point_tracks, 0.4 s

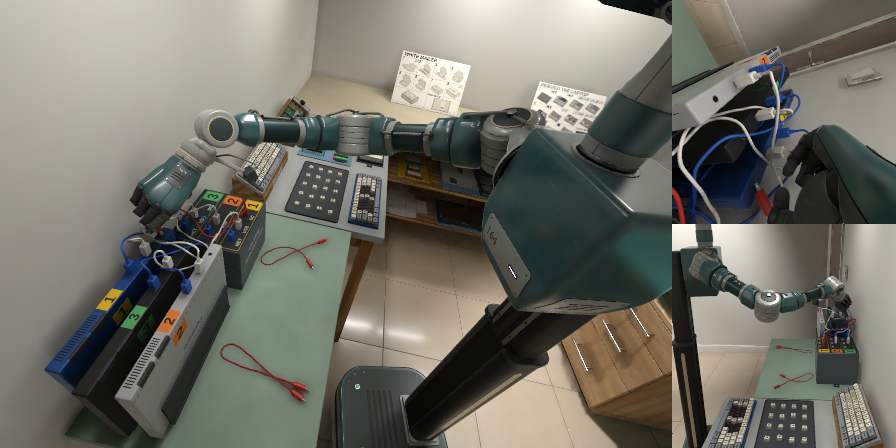R -354 -1 610, -67 58 47, -5 59 -80, 6, tips 17 32 106, 18 61 108, 6 44 73, -10 41 65, -21 40 59. Base. Camera 716, 16 -72 -68
0: (181.1, 183.8, 0.553)
1: (157.8, 218.9, 0.620)
2: (151.1, 226.6, 0.600)
3: (0.017, 0.032, 0.106)
4: (0.018, 0.061, 0.108)
5: (0.006, 0.044, 0.073)
6: (-0.010, 0.041, 0.065)
7: (-0.021, 0.040, 0.059)
base: (0.000, 0.000, 0.000)

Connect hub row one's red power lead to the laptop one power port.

0: (192.7, 185.5, 0.568)
1: (162.9, 217.6, 0.628)
2: (152.7, 223.5, 0.602)
3: (0.017, 0.029, 0.107)
4: (0.017, 0.064, 0.108)
5: (0.006, 0.044, 0.074)
6: (-0.010, 0.040, 0.066)
